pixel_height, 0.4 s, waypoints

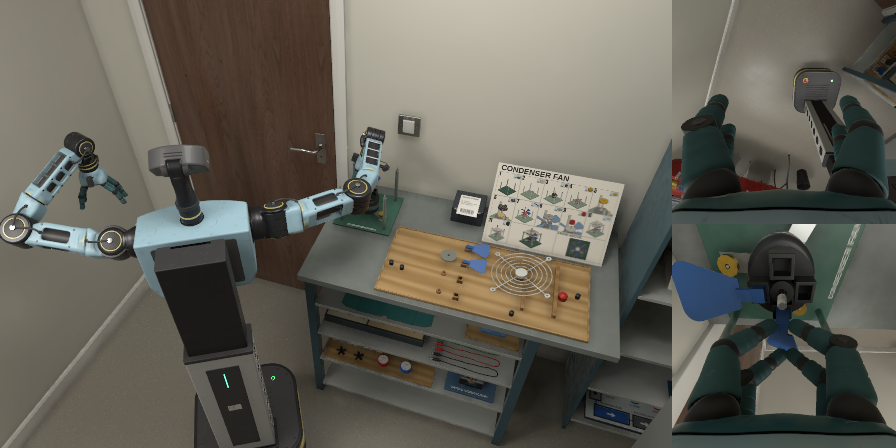R 40 1309 1622, -26 96 5, -27 -2 -96, 10, tips 19 -14 131, 19 12 131, -19 10 130, -19 -4 130. L -818 1143 1361, 0 100 0, 98 0 18, 112, tips 19 66 131, 19 -66 131, -19 -66 131, -19 66 131. Base. Camera 1457, -2 69 73, 100 4 0

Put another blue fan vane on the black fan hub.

R359182144507501521490t500503499i500495498m500497499r500503499 L102199314r500500500 B500500500
